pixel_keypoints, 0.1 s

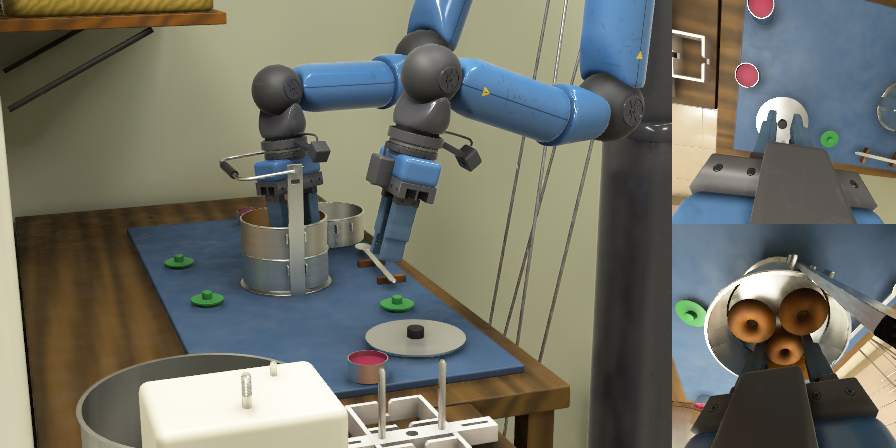R -58 21 1615, 13 98 16, 67 -21 71, 50. L 65 31 1348, -23 96 17, -30 -24 92, 22. Base. Camera 523, -1 -97 -26

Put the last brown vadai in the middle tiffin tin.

R450403500443527499477511501 L573398500 B500500500
